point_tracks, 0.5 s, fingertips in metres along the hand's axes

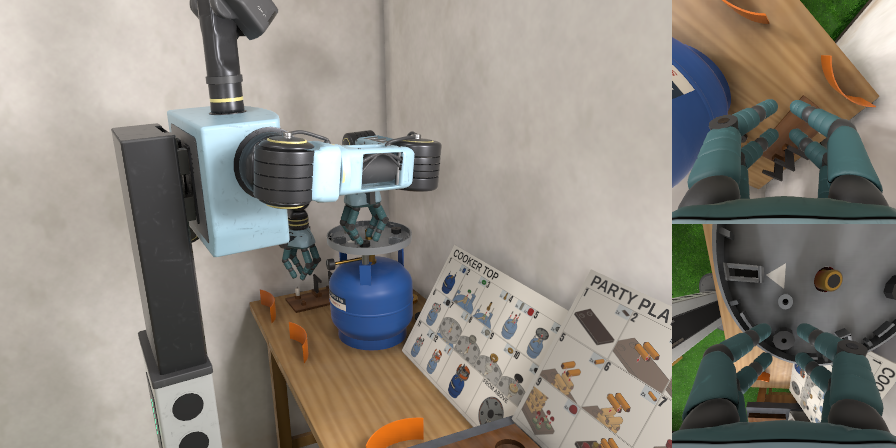R 69 28 1383, 6 95 31, 91 -18 38, 26, tips 19 -21 131, 19 21 131, -19 21 131, -19 -22 131. L -97 136 1606, 5 95 31, -86 -11 50, 12, tips 18 14 131, 19 -14 131, -19 -14 131, -19 14 131. Base. Camera 1466, -5 -95 -31
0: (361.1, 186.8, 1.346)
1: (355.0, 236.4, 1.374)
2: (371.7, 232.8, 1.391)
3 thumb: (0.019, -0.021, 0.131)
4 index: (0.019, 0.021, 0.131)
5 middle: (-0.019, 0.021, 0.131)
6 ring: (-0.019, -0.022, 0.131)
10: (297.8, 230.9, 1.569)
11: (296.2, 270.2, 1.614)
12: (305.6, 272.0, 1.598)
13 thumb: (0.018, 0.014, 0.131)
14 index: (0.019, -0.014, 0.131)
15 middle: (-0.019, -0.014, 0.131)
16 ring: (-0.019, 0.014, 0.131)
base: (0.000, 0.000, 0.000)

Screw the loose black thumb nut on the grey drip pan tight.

0: (361.4, 190.5, 1.348)
1: (363.1, 239.5, 1.376)
2: (364.0, 236.7, 1.395)
3 thumb: (0.019, -0.009, 0.129)
4 index: (0.019, 0.005, 0.127)
5 middle: (-0.019, 0.006, 0.127)
6 ring: (-0.019, -0.006, 0.127)
10: (297.8, 230.9, 1.570)
11: (296.2, 270.2, 1.614)
12: (305.5, 271.9, 1.598)
